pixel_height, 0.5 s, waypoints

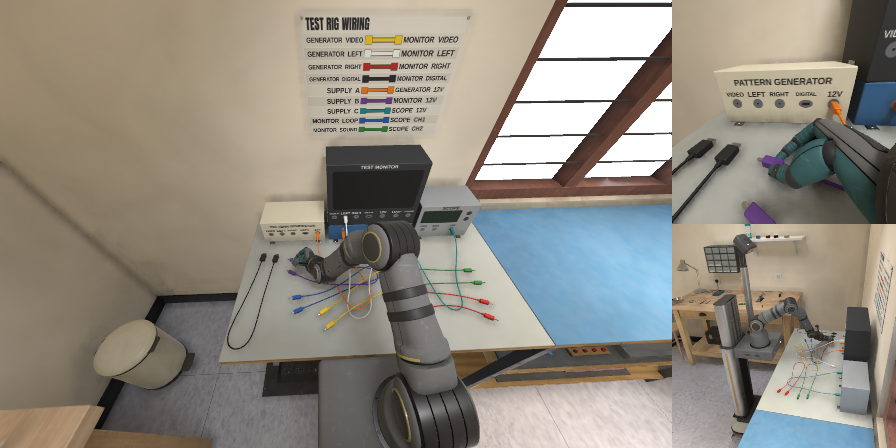R -155 707 511, -72 68 14, 19 0 98, 0, tips 13 31 104, 13 50 105, 5 37 59. Base. Head -3 45. Camera 718, 0 71 71, 100 0 0

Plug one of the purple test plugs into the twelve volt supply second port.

R282245089503500511500t500506498i501494498m500500497 B500500500 E499500
